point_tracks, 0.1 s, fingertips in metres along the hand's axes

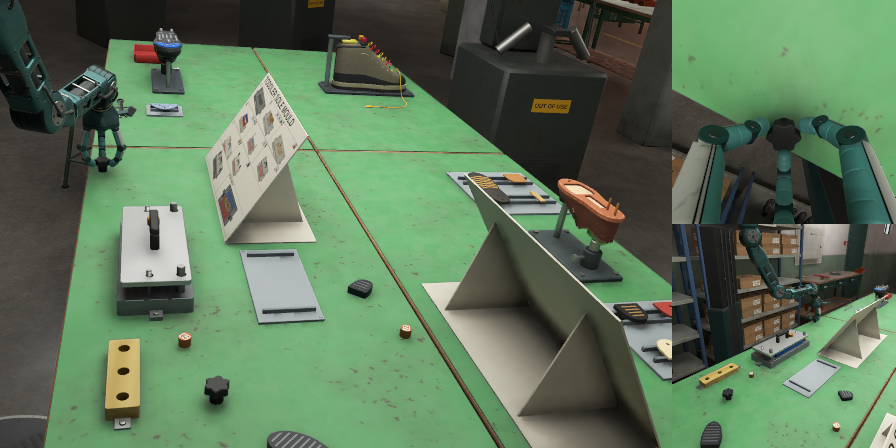R -624 -173 1806, -12 89 44, 31 45 -84, 40, tips 0 -28 152, 25 14 152, -25 15 152. Base. Camera 746, 11 -89 -44
0: (99.8, 115.1, 1.753)
1: (101.3, 154.1, 1.831)
2: (101.7, 162.5, 1.781)
3 thumb: (0.000, -0.028, 0.152)
4 index: (0.025, 0.014, 0.152)
5 middle: (-0.025, 0.015, 0.152)
base: (0.000, 0.000, 0.000)

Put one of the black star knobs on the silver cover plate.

0: (99.8, 115.1, 1.753)
1: (101.3, 154.6, 1.828)
2: (101.6, 162.0, 1.784)
3 thumb: (0.000, -0.023, 0.152)
4 index: (0.020, 0.012, 0.152)
5 middle: (-0.022, 0.012, 0.152)
